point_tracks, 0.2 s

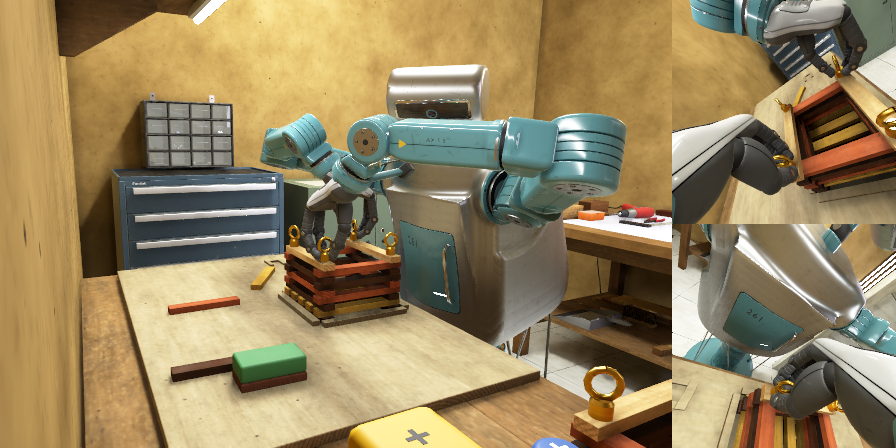R 37 15 1035, -2 98 18, 100 1 5, 9, tips 13 34 124, 22 58 125, 4 59 125. L -13 48 851, -2 98 18, 75 13 -65, 9, tips 16 -38 122, 21 -61 125, 4 -62 125. Base. Camera 338, 1 -98 -18
0: (354.2, 172.9, 1.013)
1: (345.7, 230.1, 1.034)
2: (359.6, 230.3, 1.036)
3: (0.013, 0.034, 0.124)
4: (0.022, 0.058, 0.125)
5: (0.004, 0.059, 0.125)
10: (328.5, 181.5, 0.829)
11: (333.7, 252.5, 0.841)
12: (321.2, 249.7, 0.860)
13: (0.016, -0.038, 0.122)
14: (0.021, -0.061, 0.125)
15: (0.004, -0.062, 0.125)
base: (0.000, 0.000, 0.000)

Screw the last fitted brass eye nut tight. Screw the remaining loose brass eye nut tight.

0: (354.6, 172.5, 1.013)
1: (348.6, 229.5, 1.038)
2: (357.7, 230.2, 1.032)
3: (0.017, 0.045, 0.120)
4: (0.021, 0.050, 0.122)
5: (0.004, 0.055, 0.123)
10: (328.4, 181.6, 0.828)
11: (330.2, 252.6, 0.840)
12: (325.0, 250.0, 0.858)
13: (0.016, -0.043, 0.121)
14: (0.020, -0.054, 0.122)
15: (0.005, -0.057, 0.123)
